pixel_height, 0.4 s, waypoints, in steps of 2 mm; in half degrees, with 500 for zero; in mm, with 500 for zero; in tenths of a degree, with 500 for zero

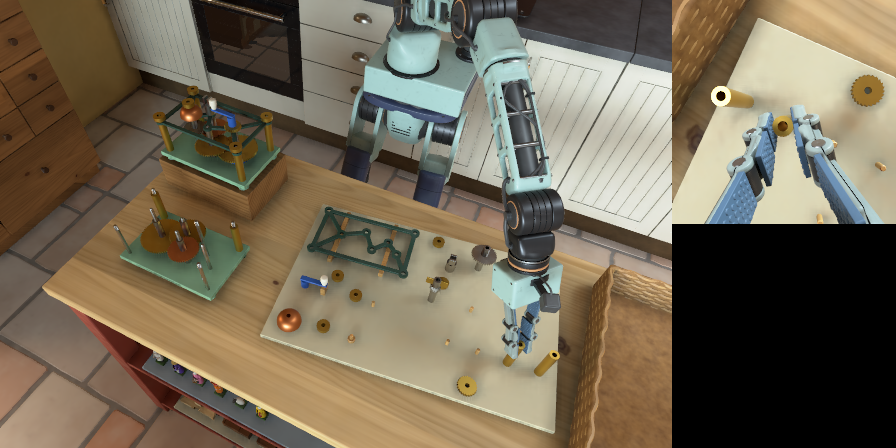R 347 792 367, 13 93 -34, -93 0 -36, 17. Base. Camera 1703, 1 77 63, 100 -1 0

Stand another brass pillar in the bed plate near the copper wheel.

R520338465500500500483 B500500500
